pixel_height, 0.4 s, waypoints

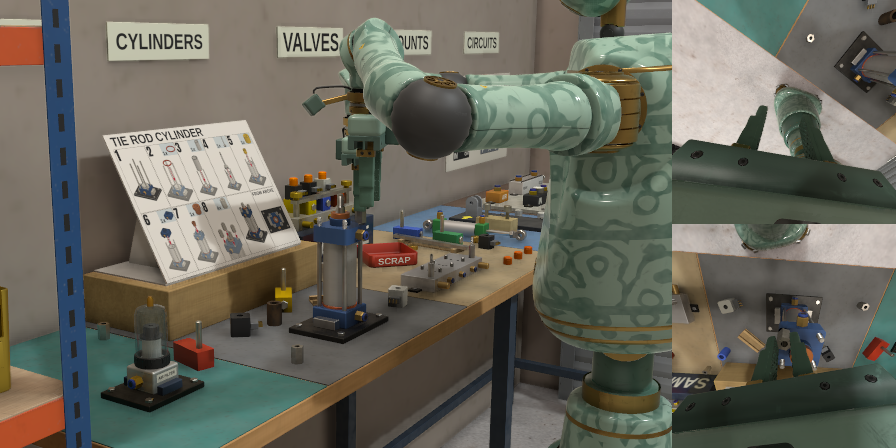R 47 279 1588, 0 100 0, -27 0 -96, 17. L 51 221 1321, 0 100 1, 21 -1 98, 44. Base. Camera 506, 0 20 98, 100 0 0

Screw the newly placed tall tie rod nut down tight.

R360202227500602500490 L368194285500500500500 B500500500
